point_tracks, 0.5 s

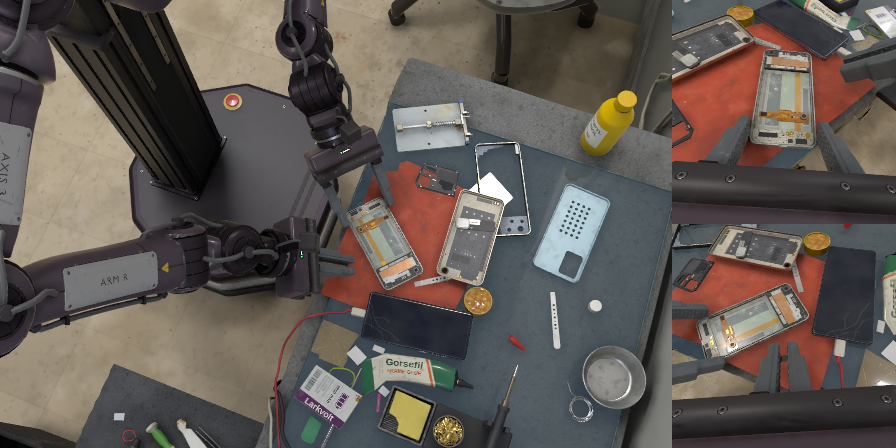R 14 64 1079, 74 16 65, 8 94 -32, 7. L 48 -25 1132, 38 86 33, -89 43 -11, 70. Camera 1083, -4 -32 -95
0: (282.3, 254.7, 1.001)
1: (343.5, 256.4, 1.084)
2: (345.0, 273.6, 1.075)
10: (336.7, 139.8, 1.092)
11: (339.8, 219.3, 1.127)
12: (389.6, 195.2, 1.137)

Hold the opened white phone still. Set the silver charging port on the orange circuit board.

0: (311.5, 228.4, 1.013)
1: (363.4, 217.2, 1.103)
2: (370.0, 232.4, 1.095)
10: (336.9, 140.0, 1.093)
11: (340.8, 219.1, 1.128)
12: (388.8, 195.9, 1.138)
